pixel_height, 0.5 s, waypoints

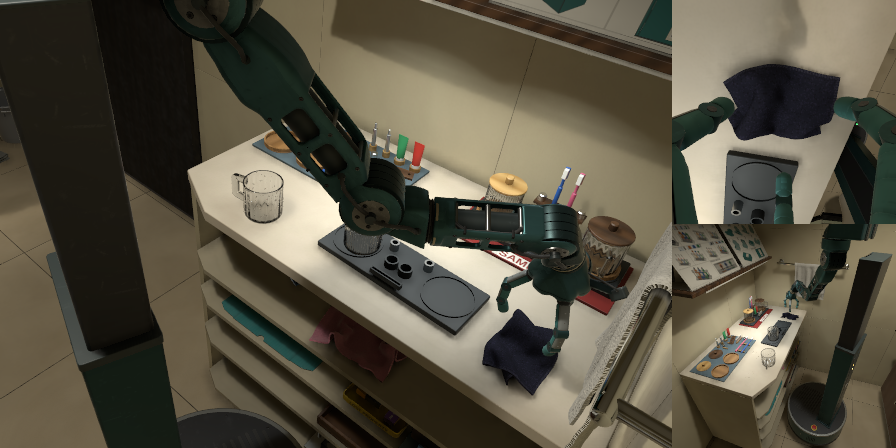R 414 720 648, 0 100 0, -86 0 -51, 105, tips 0 -60 152, 52 30 152, -53 30 152. Base. Camera 821, 5 63 77, 100 -8 0

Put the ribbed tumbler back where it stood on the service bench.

R453252134500475500499t500499500i500499500m501499500 B500500500
